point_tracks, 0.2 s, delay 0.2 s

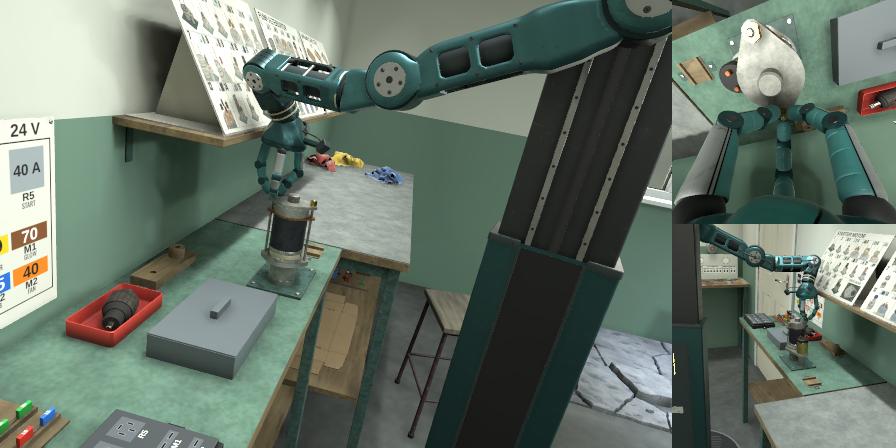R -132 -74 955, -24 92 32, -81 -1 -58, 11, tips 0 -14 152, 12 7 151, -13 7 153. Base. Camera 462, 18 -94 -31
0: (284.8, 133.3, 0.916)
1: (279.9, 188.7, 0.964)
2: (266.8, 187.9, 0.945)
3: (0.000, -0.014, 0.152)
4: (0.012, 0.007, 0.151)
5: (-0.013, 0.007, 0.153)
base: (0.000, 0.000, 0.000)

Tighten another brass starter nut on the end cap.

0: (285.1, 131.6, 0.916)
1: (278.5, 185.4, 0.972)
2: (268.0, 187.9, 0.934)
3: (0.000, -0.020, 0.152)
4: (0.017, 0.010, 0.152)
5: (-0.017, 0.010, 0.152)
